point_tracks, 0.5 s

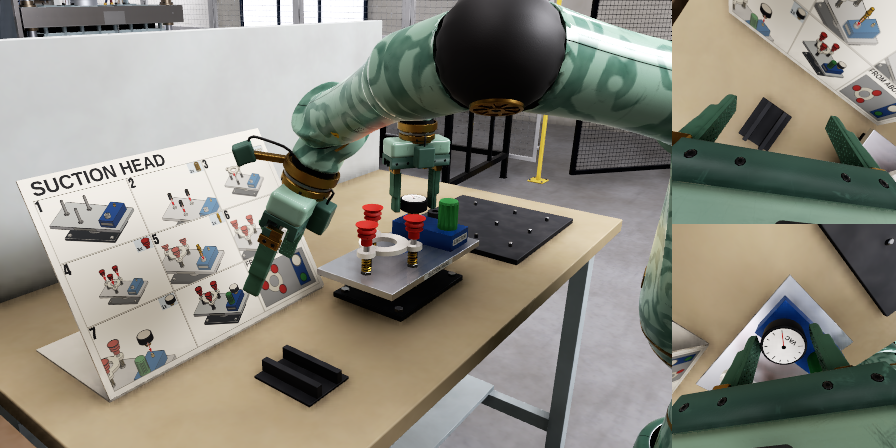R 143 -38 1120, 0 94 35, 96 -10 27, 60. L -83 54 798, -37 82 43, 28 -34 90, 110. Base. Camera 482, 0 -94 -35
0: (415.8, 137.7, 1.078)
1: (392.4, 204.2, 1.109)
2: (432.8, 200.2, 1.130)
10: (303.6, 186.0, 0.746)
11: (288.4, 245.5, 0.856)
12: (251.3, 285.3, 0.739)
base: (0.000, 0.000, 0.000)

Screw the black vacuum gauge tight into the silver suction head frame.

0: (415.8, 137.7, 1.077)
1: (410.6, 209.2, 1.082)
2: (414.6, 195.8, 1.156)
10: (303.5, 186.1, 0.746)
11: (288.3, 245.6, 0.856)
12: (251.2, 285.4, 0.739)
